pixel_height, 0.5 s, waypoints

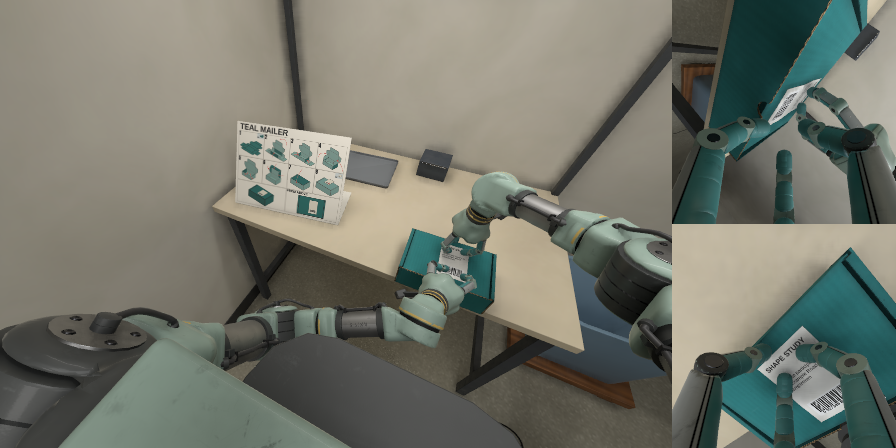R 346 581 458, 3 99 15, -19 15 -97, 30, tips 0 -23 147, 19 11 146, -20 12 146. L 291 563 343, 60 45 65, -56 -34 75, 34, tips 0 25 147, 22 -13 146, -22 -12 146. Base. Camera 677, 0 73 69, 100 0 0

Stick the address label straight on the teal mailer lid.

R455248087500500501505t500501500i504504503m499502502 L414263144492513496525t500513500i511494500m489494500 B500500500
